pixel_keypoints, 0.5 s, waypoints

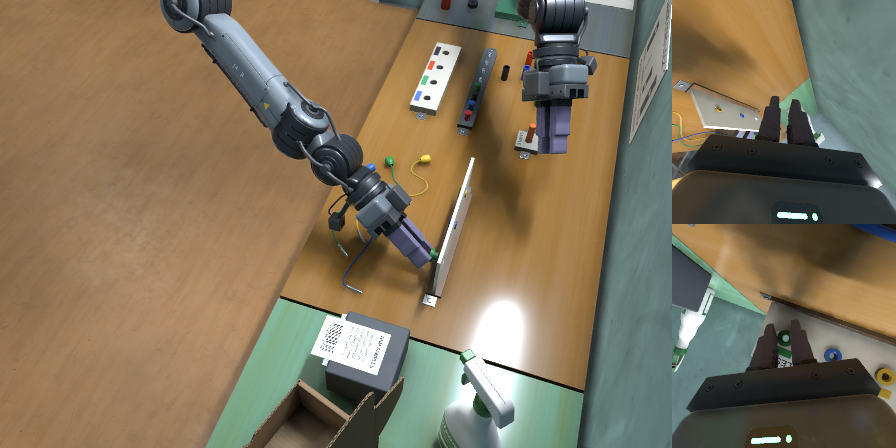R 141 50 1015, 67 74 5, 32 -35 88, 22. L 347 -125 992, 1 99 13, 42 11 -90, 16. Camera 888, -3 -61 -79

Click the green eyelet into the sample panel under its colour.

R543467497590551507593544488
